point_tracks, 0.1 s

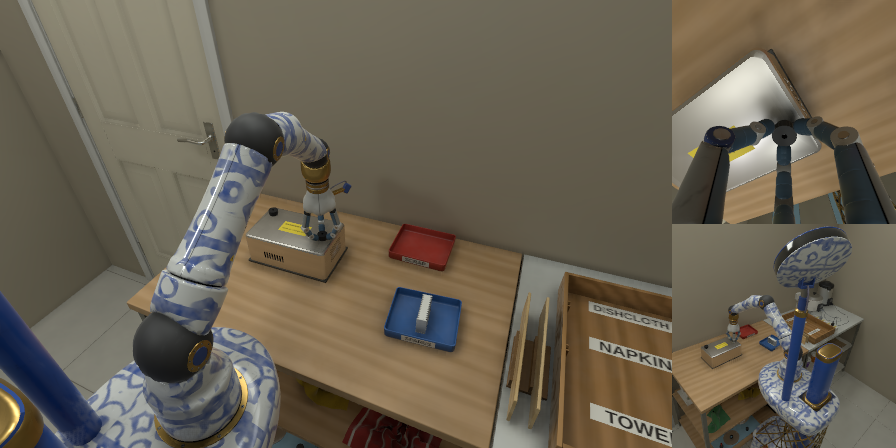R -39 26 1141, 5 79 61, 7 61 -79, 26, tips 0 -21 146, 19 10 146, -18 10 146. Base. Camera 828, -5 -80 -60
0: (317.8, 196.6, 1.068)
1: (320.8, 227.2, 1.159)
2: (321.4, 237.4, 1.123)
3: (0.000, -0.021, 0.146)
4: (0.019, 0.010, 0.146)
5: (-0.018, 0.010, 0.146)
base: (0.000, 0.000, 0.000)

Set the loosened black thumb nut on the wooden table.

0: (317.8, 196.5, 1.068)
1: (320.3, 229.0, 1.153)
2: (322.0, 235.4, 1.130)
3: (0.000, -0.017, 0.144)
4: (0.011, 0.006, 0.143)
5: (-0.012, 0.007, 0.143)
